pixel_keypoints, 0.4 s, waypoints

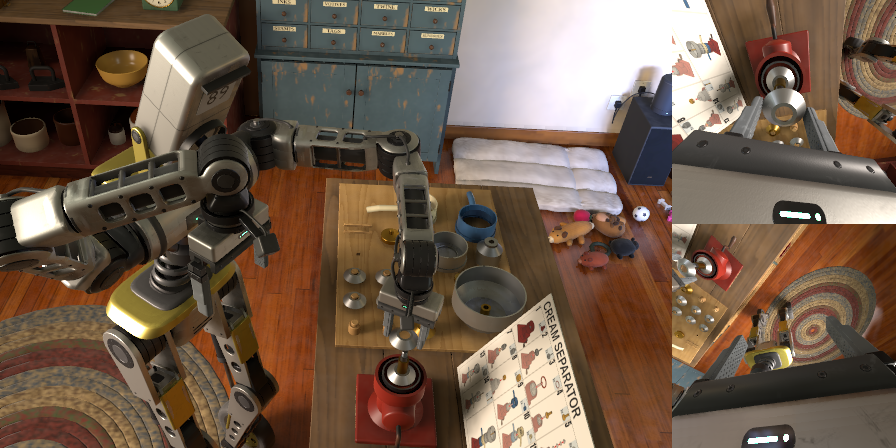R -147 84 969, -4 75 66, -57 52 -63, 110. L 133 216 1301, -5 75 66, -90 -31 29, 58. Base. Camera 2036, 4 -75 -66

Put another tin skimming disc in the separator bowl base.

R393491500 L574634521550685518584704520 B500500500
